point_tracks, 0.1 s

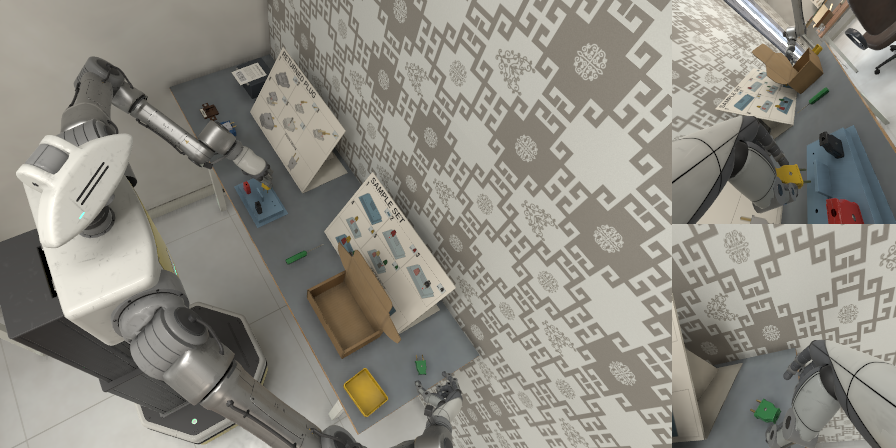R 276 445 1294, -32 -34 89, 95 -17 27, 46, tips 12 8 134, 17 93 135, 6 47 80, -11 43 71. L -238 -139 1524, 26 35 90, -81 -43 40, 14, tips 15 -28 134, 16 -68 135, 7 -49 68, -11 -47 60. Base. Camera 1386, 8 -47 -88
0: (454.7, 407.8, 1.188)
1: (421.3, 381.5, 1.285)
2: (441.8, 375.4, 1.303)
3: (0.012, 0.008, 0.134)
4: (0.017, 0.093, 0.135)
5: (0.006, 0.047, 0.080)
6: (-0.011, 0.043, 0.071)
10: (249.1, 165.2, 1.416)
11: (260.5, 179.7, 1.531)
12: (268.1, 183.7, 1.518)
13: (0.015, -0.028, 0.134)
14: (0.016, -0.068, 0.135)
15: (0.007, -0.049, 0.068)
16: (-0.011, -0.047, 0.060)
base: (0.000, 0.000, 0.000)

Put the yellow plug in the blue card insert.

3: (0.011, 0.008, 0.134)
4: (0.016, 0.093, 0.135)
10: (238.5, 164.6, 1.416)
11: (255.9, 174.4, 1.530)
12: (259.6, 177.8, 1.522)
13: (0.017, -0.045, 0.129)
14: (0.020, -0.051, 0.129)
15: (0.007, -0.048, 0.068)
16: (-0.011, -0.046, 0.060)
